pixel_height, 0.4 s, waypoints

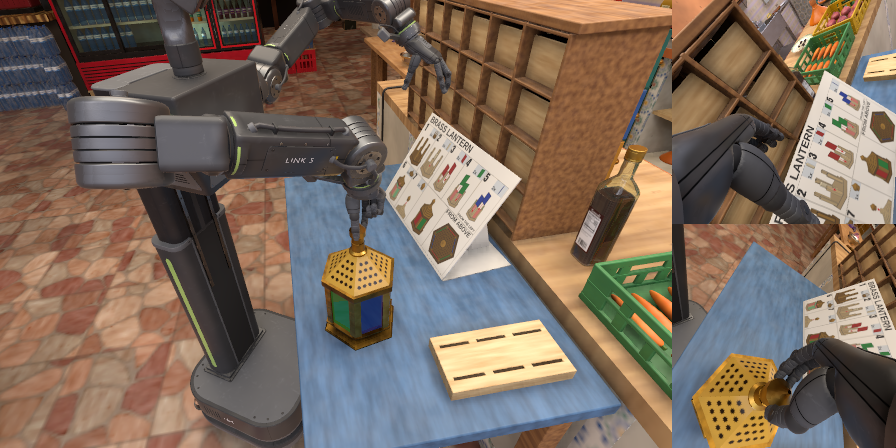R 16 428 548, -6 97 -23, 22 23 95, 25, tips 12 20 104, 20 58 105, 5 57 104, -8 33 52, -17 33 47. L 205 297 947, 0 100 0, -92 0 40, 81, tips 13 10 103, 18 -89 104, 3 -90 105, -11 -90 102, -24 -88 86. Base. Camera 683, -4 60 80, 100 6 0

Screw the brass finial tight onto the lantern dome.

R357228256501587499486t503514497i499494499m500495499r500500497l500500498 L424087386 B500500500
